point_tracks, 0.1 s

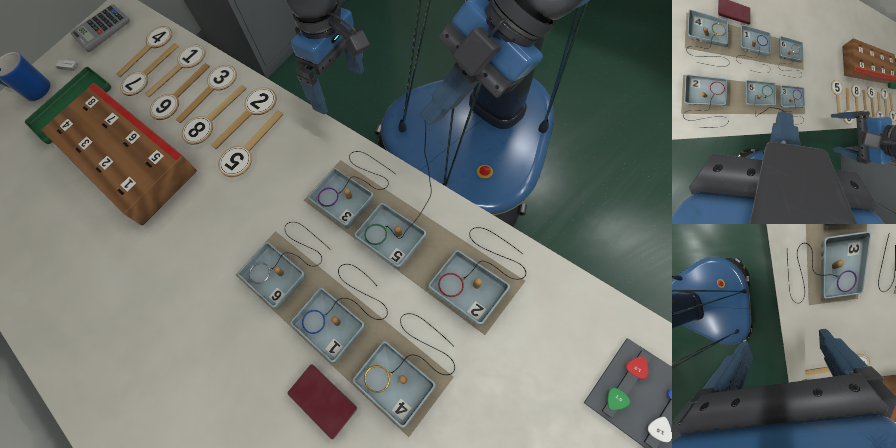R 3 -243 741, 21 46 86, -61 75 -25, 94. L 125 -142 532, -45 53 72, -63 -76 16, 0. Camera 699, -20 -40 -89
0: (320.0, 25.6, 0.638)
1: (356.1, 63.0, 0.755)
2: (316.3, 106.5, 0.727)
10: (504.7, 28.6, 0.445)
11: (428.9, 104.6, 0.534)
12: (439.5, 116.0, 0.531)

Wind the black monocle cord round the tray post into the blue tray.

0: (319.9, 25.7, 0.638)
1: (356.0, 63.1, 0.756)
2: (316.2, 106.6, 0.728)
10: (474.8, 38.7, 0.472)
11: (405.8, 108.7, 0.559)
12: (416.4, 119.7, 0.557)
